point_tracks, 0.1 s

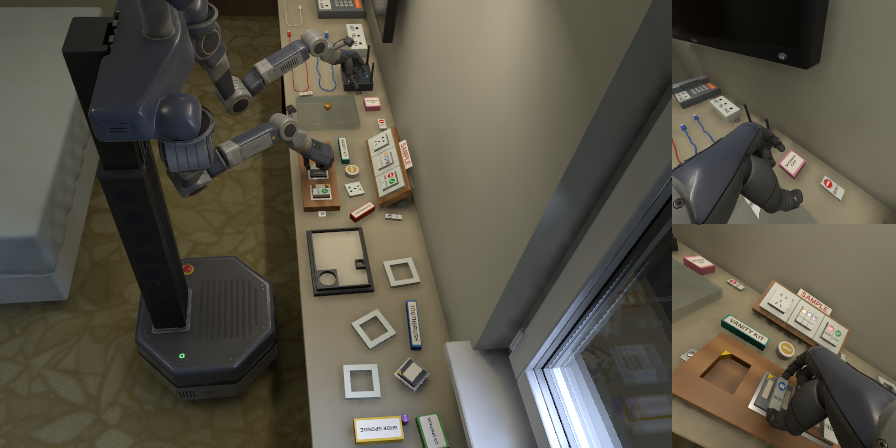R -54 -182 1806, -8 53 85, 99 -4 12, 31, tips 16 14 125, 15 75 126, 6 45 63, -10 43 56, -22 42 51. L 82 -494 1947, 45 72 53, -40 69 -60, 40, tips 15 -9 125, 15 -84 126, 6 -44 75, -10 -40 66, -22 -39 60. Base. Camera 1327, 6 -64 -77
0: (320.1, 141.0, 1.705)
1: (309.9, 165.7, 1.803)
2: (325.9, 165.3, 1.809)
3: (0.016, 0.014, 0.125)
4: (0.015, 0.075, 0.126)
5: (0.006, 0.045, 0.063)
6: (-0.010, 0.043, 0.056)
7: (-0.022, 0.042, 0.051)
10: (343.5, 46.9, 1.884)
11: (355.6, 82.9, 1.929)
12: (362.3, 73.4, 1.965)
13: (0.015, -0.009, 0.125)
14: (0.015, -0.084, 0.126)
15: (0.006, -0.044, 0.075)
16: (-0.010, -0.040, 0.066)
17: (-0.022, -0.039, 0.060)
base: (0.000, 0.000, 0.000)

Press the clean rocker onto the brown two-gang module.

0: (320.0, 140.9, 1.705)
1: (309.5, 165.7, 1.803)
2: (326.2, 165.3, 1.810)
3: (0.016, 0.012, 0.125)
4: (0.015, 0.076, 0.125)
14: (0.015, -0.085, 0.126)
15: (0.006, -0.043, 0.074)
17: (-0.021, -0.039, 0.059)
